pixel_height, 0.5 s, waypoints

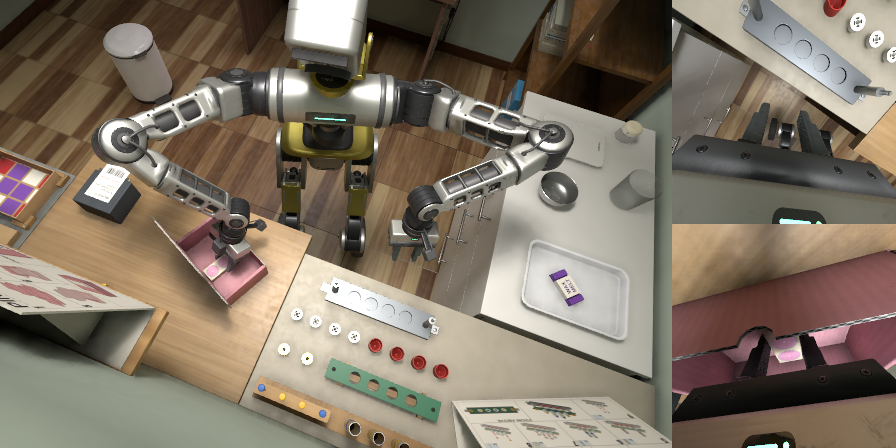R -251 1036 350, -29 91 -29, 70 0 -71, 39. L 232 916 334, -1 97 -23, -100 0 2, 40. Base. Camera 1057, 5 91 42, 100 -6 0

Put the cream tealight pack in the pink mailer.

R223261022500500500515 L404255141500500500538 B500500500
